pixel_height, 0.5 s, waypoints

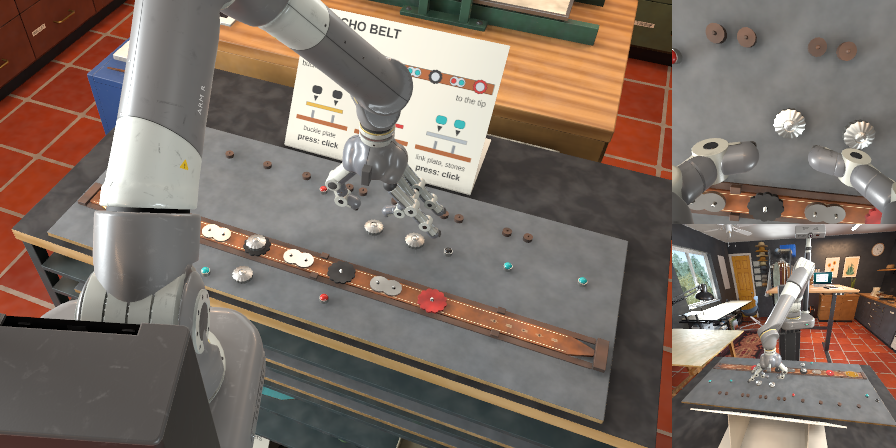R 72 890 881, -1 100 0, 95 1 -30, 41, tips 0 -33 158, 30 122 159, 0 31 160, -30 124 157. Base. Camera 958, 0 73 69, 100 -1 0

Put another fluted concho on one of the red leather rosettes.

R376213054501511499500t500500500i500504496m500500500r500500500 B500500500
